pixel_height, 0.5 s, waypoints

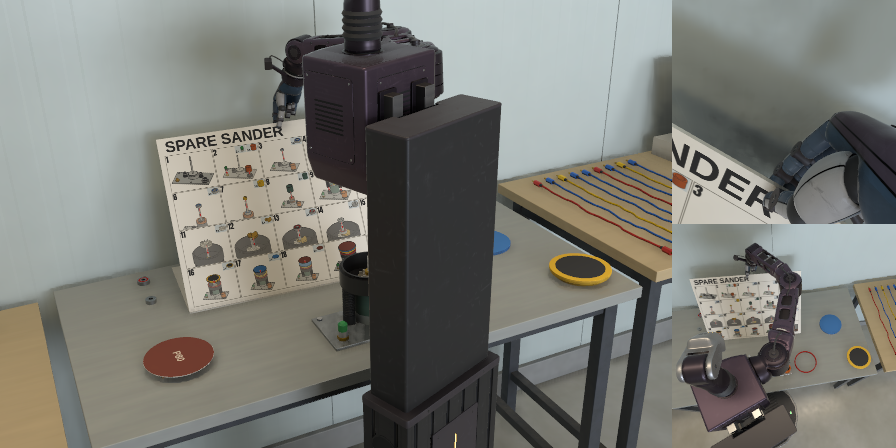R -166 588 1894, -15 90 -41, -32 35 88, 0, tips 12 34 104, 17 43 104, 6 42 105, -9 36 47, -18 35 43. Base. Camera 952, -1 42 91, 100 4 0

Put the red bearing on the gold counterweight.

R277124363500500500516t500488501i498513500m500515500r500500501l500500501 B500500500
